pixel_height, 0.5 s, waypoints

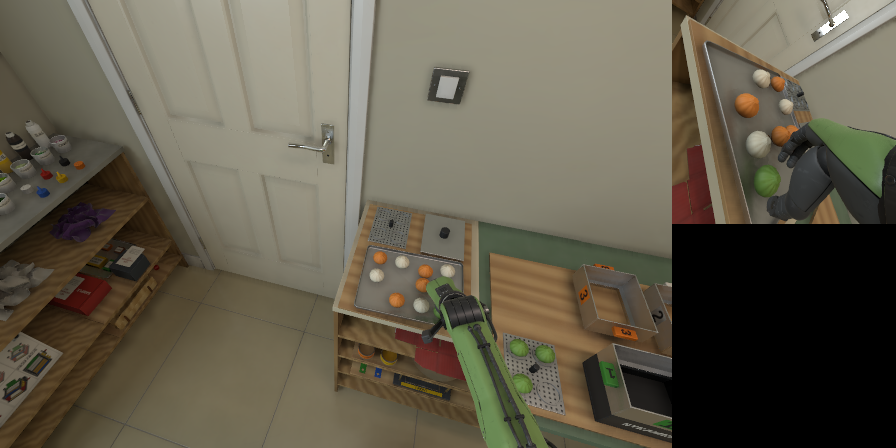R 278 767 411, 39 91 11, -27 0 96, 46, tips 14 16 124, 24 77 125, 6 78 125, -10 40 66. Base. Camera 821, 0 74 67, 100 0 0

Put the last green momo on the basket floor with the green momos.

R440309031500499500498t501502500i500498500m500498500r500500499 B500500500
